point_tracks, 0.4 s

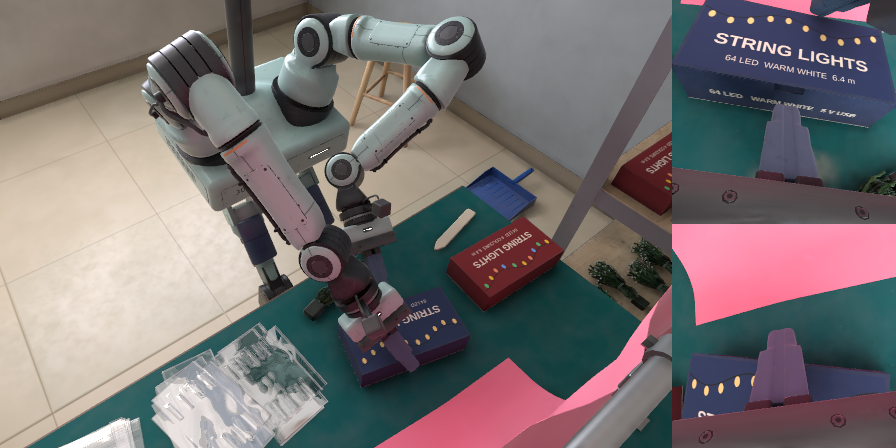R 113 213 761, 57 77 29, -77 62 -13, 0. L 83 116 874, 30 95 -10, -93 27 -24, 0. Camera 777, 0 -66 -75
0: (364.6, 304.0, 0.726)
1: (411.8, 355.0, 0.762)
2: (402.2, 363.4, 0.759)
10: (360.9, 224.3, 0.887)
11: (376.2, 289.2, 0.872)
12: (386.3, 285.8, 0.877)

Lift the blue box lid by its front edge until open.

0: (361.8, 308.0, 0.739)
1: (408.5, 358.0, 0.774)
2: (399.0, 366.3, 0.772)
10: (365.3, 234.1, 0.877)
11: (380.4, 300.0, 0.862)
12: (390.6, 296.6, 0.867)
